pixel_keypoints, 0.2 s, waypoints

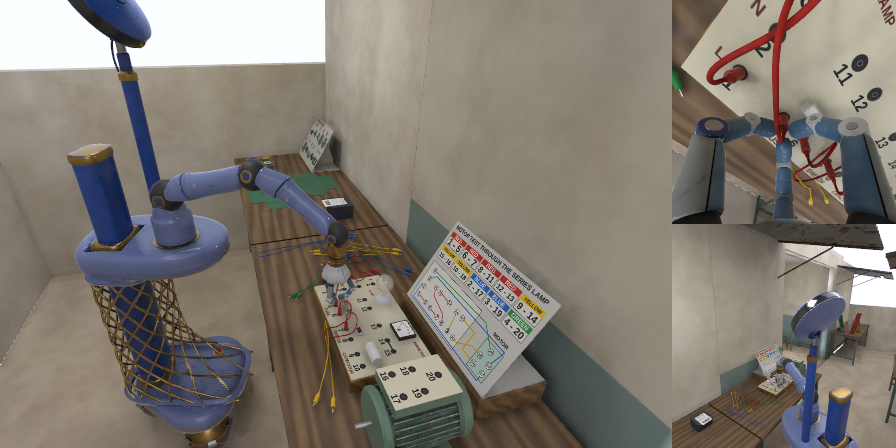R -1 252 1272, -1 88 48, 60 39 -70, 14, tips 0 -16 132, 13 7 131, -12 7 131. Base. Camera 909, 1 -88 -48

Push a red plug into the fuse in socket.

R499566499495604503504616494t500494501i507504502m492505502 B500500500
